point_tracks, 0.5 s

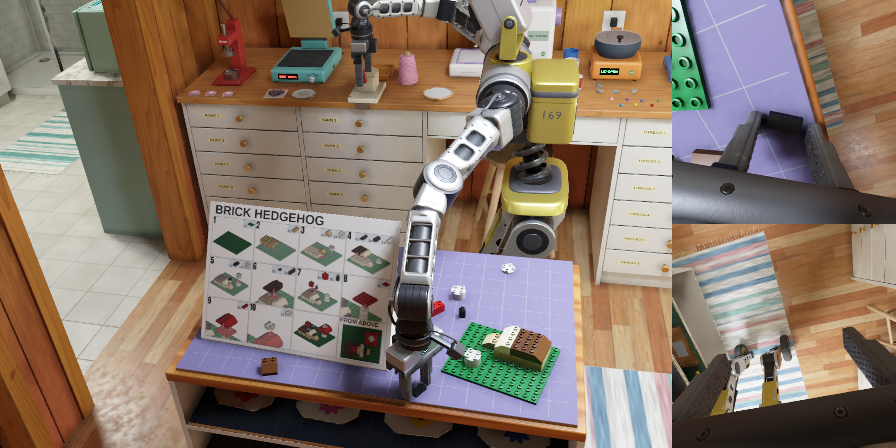R 88 -464 2146, 8 83 54, 25 -55 80, 110. L 155 313 1329, 9 83 55, -73 43 -54, 44. Base. Camera 1019, -8 -83 -55
0: (360.9, 36.4, 2.081)
1: (358.5, 82.2, 2.094)
2: (367.5, 66.6, 2.199)
10: (413.8, 338.8, 1.263)
11: (404.1, 394.2, 1.312)
12: (426.1, 375.8, 1.346)
base: (0.000, 0.000, 0.000)

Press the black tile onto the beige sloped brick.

0: (360.8, 36.5, 2.081)
1: (358.4, 82.2, 2.094)
2: (367.4, 66.7, 2.198)
10: (414.0, 338.2, 1.263)
11: (411.7, 387.3, 1.323)
12: (418.6, 381.6, 1.334)
